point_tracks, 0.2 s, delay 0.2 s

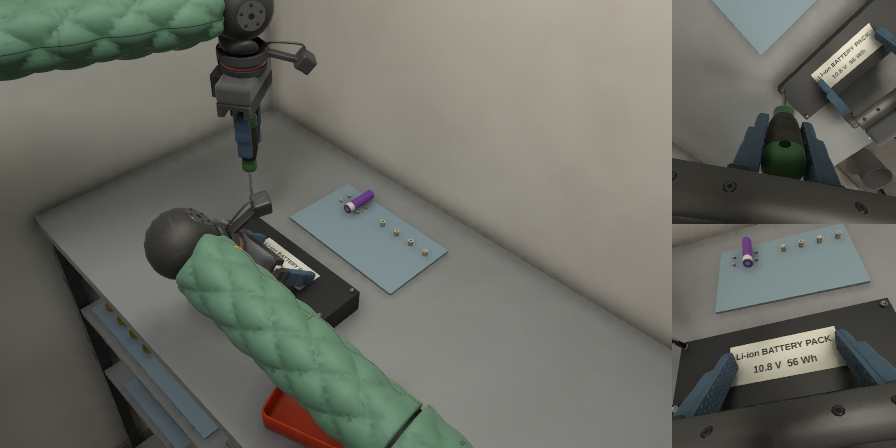R -83 53 899, 50 14 85, 72 49 -50, 100. L -130 -123 887, -3 74 67, -19 65 -74, 32. Base. Camera 698, 4 -74 -67
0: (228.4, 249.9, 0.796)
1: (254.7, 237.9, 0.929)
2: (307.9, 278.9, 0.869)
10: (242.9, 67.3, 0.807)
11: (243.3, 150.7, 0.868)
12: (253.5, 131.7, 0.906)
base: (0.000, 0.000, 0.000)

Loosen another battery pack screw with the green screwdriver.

0: (229.2, 251.9, 0.799)
1: (254.9, 240.0, 0.932)
2: (308.0, 280.9, 0.872)
10: (242.6, 68.8, 0.812)
11: (251.9, 144.7, 0.887)
12: (243.8, 138.9, 0.897)
